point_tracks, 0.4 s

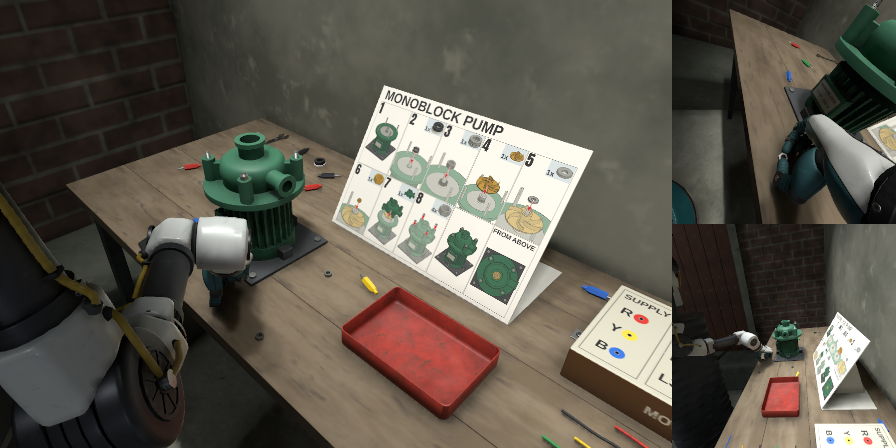R -212 128 861, -16 82 54, -10 -56 82, 2, tips 18 34 106, 19 58 108, 6 45 65, -10 42 58, -21 41 53. Base. Camera 592, -1 -82 -57
0: (217.4, 240.9, 0.796)
1: (214.7, 299.7, 0.852)
2: (216.0, 291.2, 0.870)
3: (0.018, 0.034, 0.106)
4: (0.019, 0.058, 0.108)
5: (0.006, 0.045, 0.065)
6: (-0.010, 0.042, 0.058)
7: (-0.021, 0.041, 0.053)
base: (0.000, 0.000, 0.000)

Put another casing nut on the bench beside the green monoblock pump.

0: (217.3, 242.5, 0.798)
1: (214.9, 300.8, 0.855)
2: (216.0, 292.9, 0.871)
3: (0.018, 0.038, 0.104)
4: (0.019, 0.054, 0.106)
6: (-0.011, 0.043, 0.058)
7: (-0.022, 0.041, 0.053)
